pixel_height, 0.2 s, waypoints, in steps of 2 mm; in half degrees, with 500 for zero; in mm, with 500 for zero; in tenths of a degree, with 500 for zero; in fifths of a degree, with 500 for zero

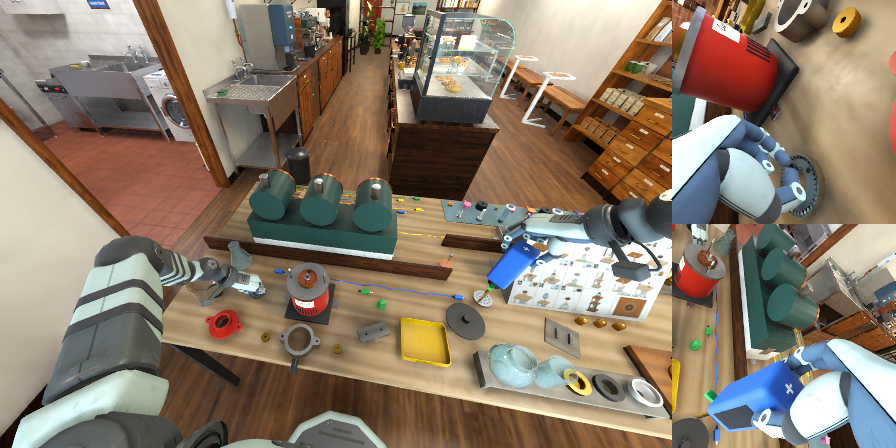R 367 362 275, 1 100 1, -58 0 82, 35, tips 13 16 104, 20 64 105, 6 64 105, -8 32 49. L -284 740 396, 0 98 19, -100 0 0, 0, tips 14 -30 91, 15 -47 91, 5 -37 59, -8 -34 52. Base. Head 10 45. Camera 1564, 0 71 71, 100 0 0

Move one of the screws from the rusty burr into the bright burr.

R521253601500500500485t504540483i498478494m499479492r500500500 L255292411502500500500t500497498i500501499m500500501r500500500 B500500500
